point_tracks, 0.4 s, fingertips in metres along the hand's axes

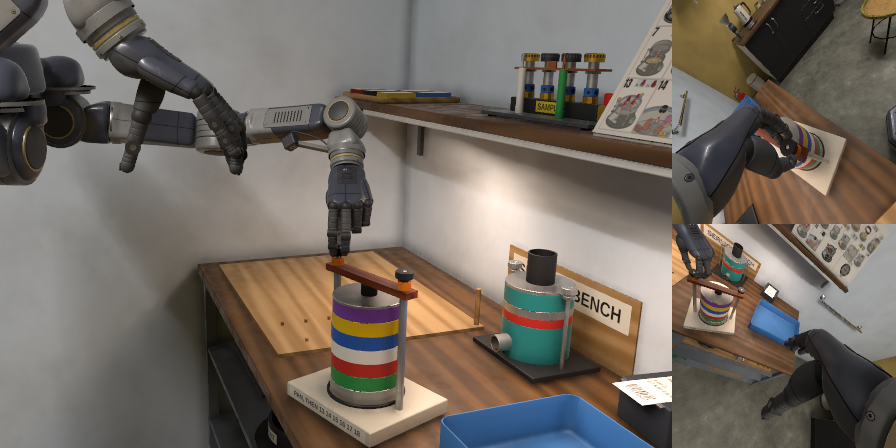R -173 -70 761, -2 97 24, 99 -2 17, 96, tips 15 -12 123, 21 106 124, 4 106 125, -13 107 122, -28 104 102. L 5 37 1185, -1 97 24, -3 -24 97, 24, tips 16 -27 125, 25 -66 125, 5 -65 125, -10 -43 56, -22 -42 51. Base. Camera 589, 2 -97 -24
0: (176.9, 50.1, 0.733)
1: (127.3, 161.1, 0.752)
2: (233.3, 160.2, 0.771)
3 thumb: (0.015, -0.012, 0.123)
4 index: (0.021, 0.106, 0.124)
5 middle: (0.004, 0.106, 0.125)
6 ring: (-0.013, 0.107, 0.122)
7 little: (-0.028, 0.104, 0.102)
10: (338.7, 176.3, 1.156)
11: (337.4, 240.9, 1.206)
12: (338.3, 247.8, 1.164)
13 thumb: (0.016, -0.027, 0.125)
14 index: (0.025, -0.066, 0.125)
15 middle: (0.005, -0.065, 0.125)
16 ring: (-0.010, -0.043, 0.056)
17 little: (-0.022, -0.042, 0.051)
base: (0.000, 0.000, 0.000)

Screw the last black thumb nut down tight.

0: (176.7, 49.8, 0.733)
1: (127.1, 160.6, 0.752)
2: (233.0, 159.8, 0.772)
10: (337.7, 176.3, 1.156)
11: (327.5, 241.0, 1.205)
12: (346.7, 247.5, 1.166)
13 thumb: (0.016, -0.022, 0.124)
14 index: (0.024, -0.070, 0.125)
15 middle: (0.005, -0.069, 0.125)
16 ring: (-0.010, -0.040, 0.061)
17 little: (-0.021, -0.040, 0.055)
